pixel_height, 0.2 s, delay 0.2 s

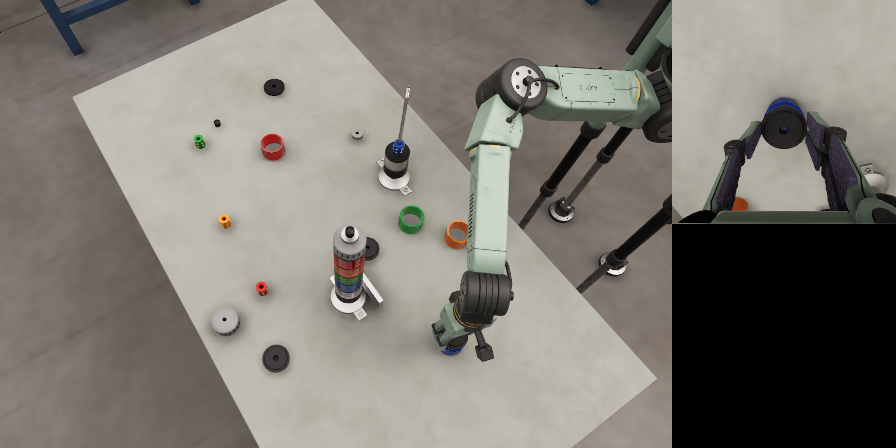R 231 1051 283, 0 100 0, -96 0 -29, 56. Base. Camera 1117, -1 89 45, 100 1 0

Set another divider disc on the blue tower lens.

R454334055500500500497 B500500500
